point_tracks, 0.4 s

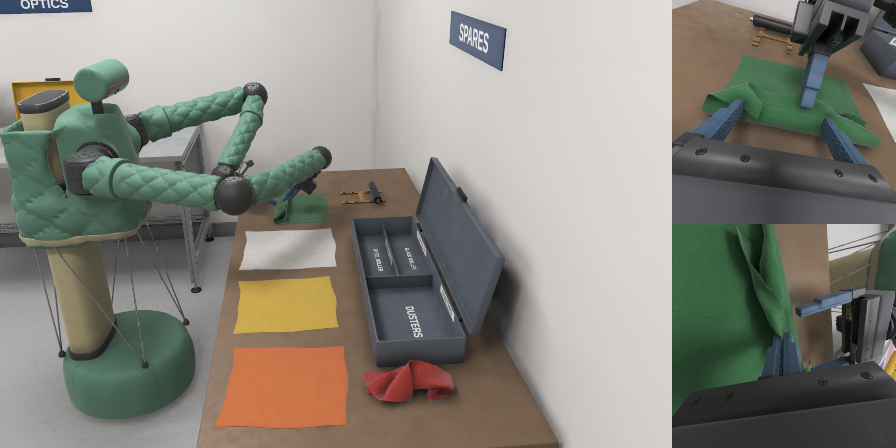R -189 -95 2236, -63 72 29, -78 -55 -30, 2. L -238 -107 2262, 91 35 22, 6 42 -91, 109. Base. Camera 1686, -2 -91 -42
0: (304.6, 174.7, 2.200)
1: (287.7, 199.8, 2.239)
2: (283.1, 196.5, 2.232)
10: (243.9, 183.8, 2.236)
11: (272.6, 201.7, 2.204)
12: (273.9, 189.2, 2.320)
base: (0.000, 0.000, 0.000)

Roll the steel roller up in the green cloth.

0: (304.6, 174.7, 2.201)
1: (287.5, 199.6, 2.239)
2: (283.3, 196.7, 2.233)
10: (249.1, 183.6, 2.227)
11: (278.5, 200.1, 2.193)
12: (279.5, 187.7, 2.310)
